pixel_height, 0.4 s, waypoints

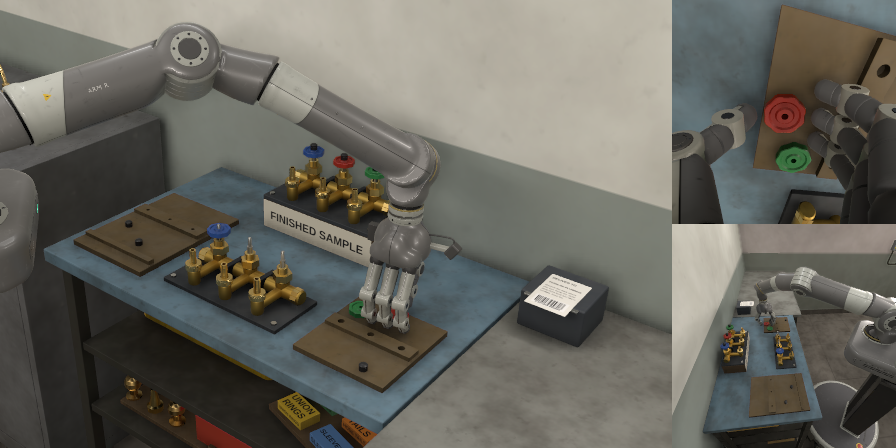R 129 884 1324, -2 100 -5, -46 -6 -88, 55, tips 0 -40 176, 30 38 178, 0 38 178, -30 38 178. Base. Camera 917, 1 48 88, 100 -2 0

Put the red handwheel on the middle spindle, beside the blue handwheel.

R396307032500500500485t500510498i500493499m500493499r500494499 B500500500
